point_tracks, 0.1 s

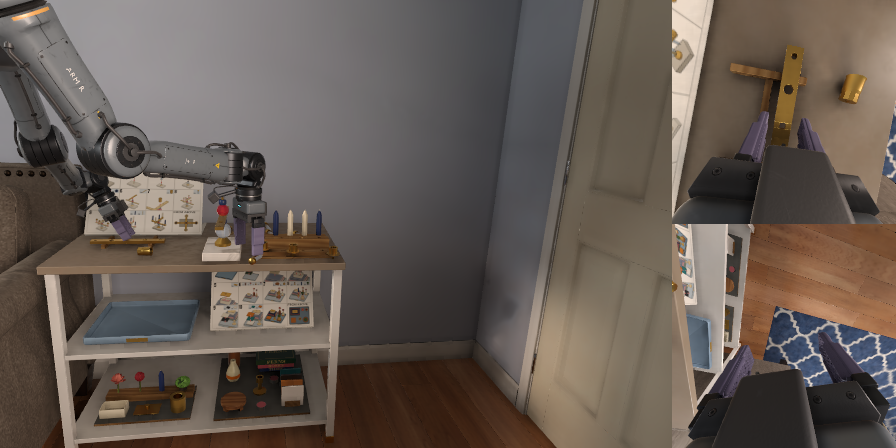R -230 55 1160, -5 97 24, 59 22 -78, 94. L -721 36 1532, 40 86 30, 19 24 -95, 44. Base. Camera 1225, 5 -97 -24
0: (247.4, 199.1, 1.131)
1: (238.4, 238.5, 1.205)
2: (257.3, 249.8, 1.116)
10: (107.6, 203.0, 1.495)
11: (124.5, 235.9, 1.501)
12: (129.2, 231.0, 1.562)
base: (0.000, 0.000, 0.000)

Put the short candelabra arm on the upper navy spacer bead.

0: (247.4, 199.0, 1.131)
1: (238.4, 238.4, 1.204)
2: (257.2, 249.7, 1.116)
10: (109.6, 205.9, 1.499)
11: (126.4, 238.7, 1.505)
12: (131.0, 233.7, 1.566)
